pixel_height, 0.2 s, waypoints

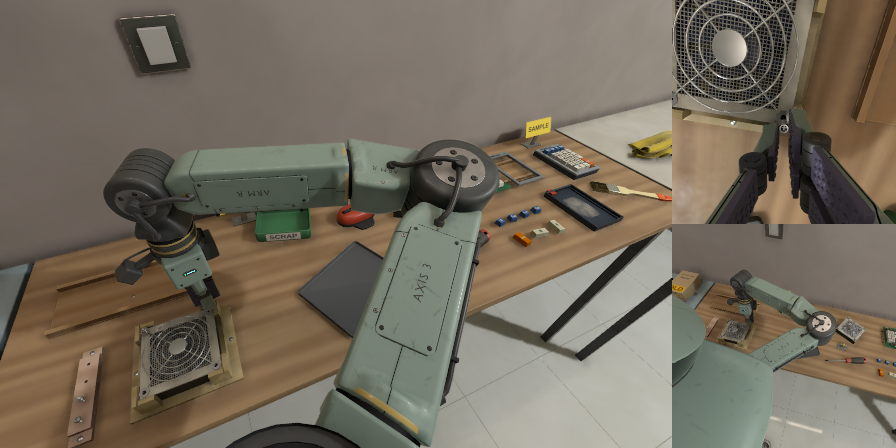R -228 473 302, 0 100 0, -54 0 84, 8. Base. Head -20 44. Camera 545, 0 70 72, 100 0 0

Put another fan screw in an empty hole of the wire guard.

R206298068500500500498 B500500500
